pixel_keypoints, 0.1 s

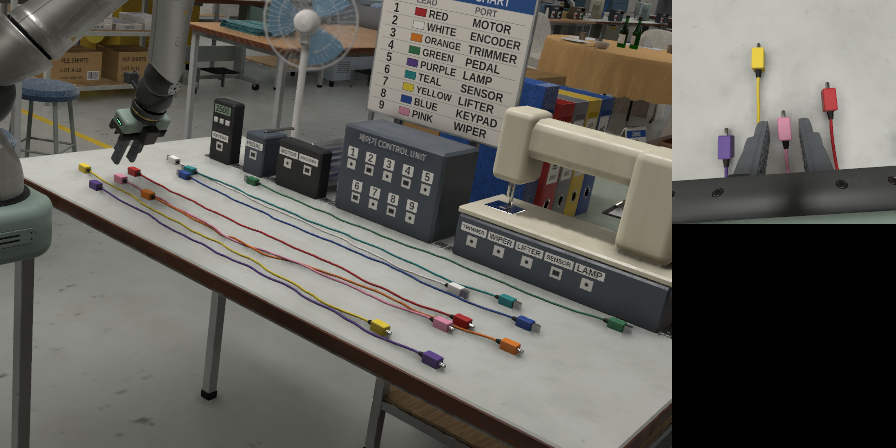R -447 -143 1805, -49 66 57, 65 -16 74, 28. Base. Camera 1364, 14 -94 -32

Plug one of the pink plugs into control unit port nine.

R309355506280418505297413505
